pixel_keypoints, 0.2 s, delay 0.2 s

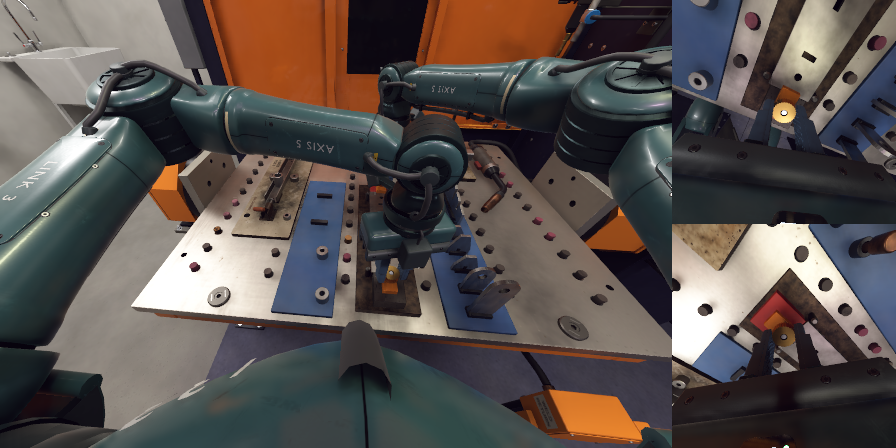R 116 -112 559, 0 71 71, 80 43 -43, 26. L 91 80 367, 0 70 71, 99 -10 10, 26. Base. Head 5 45. Camera 380, 0 -71 -71

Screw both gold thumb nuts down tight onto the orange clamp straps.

R553360500535426505556437494 L571493501560569497549571504 B500500500 E499500
